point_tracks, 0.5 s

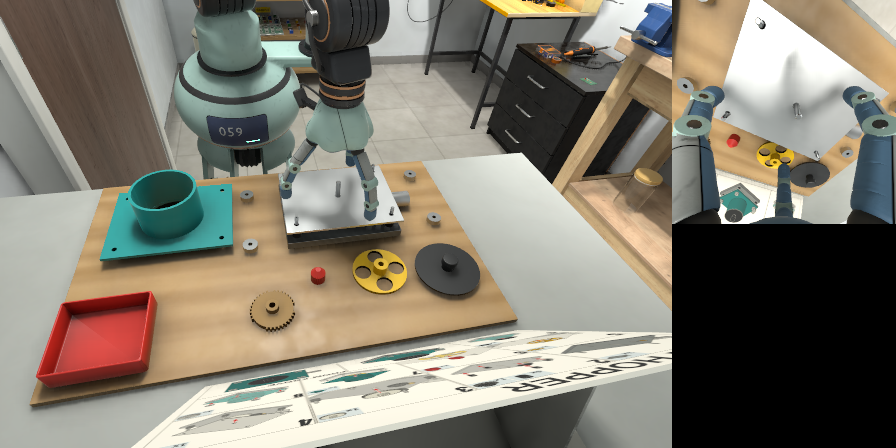R 1 -60 602, -4 71 70, 98 -11 17, 140, tips 0 -80 147, 68 39 146, -66 38 147. Base. Camera 470, 5 -70 -71
0: (339.4, 117.5, 0.517)
1: (285.4, 190.0, 0.588)
2: (383.4, 181.0, 0.615)
3: (0.000, -0.080, 0.147)
4: (0.068, 0.039, 0.146)
5: (-0.066, 0.038, 0.147)
base: (0.000, 0.000, 0.000)

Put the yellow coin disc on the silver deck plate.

0: (352.1, 124.4, 0.495)
1: (307.3, 197.7, 0.570)
2: (384.0, 190.3, 0.590)
3: (0.000, -0.065, 0.147)
4: (0.048, 0.028, 0.147)
5: (-0.046, 0.026, 0.147)
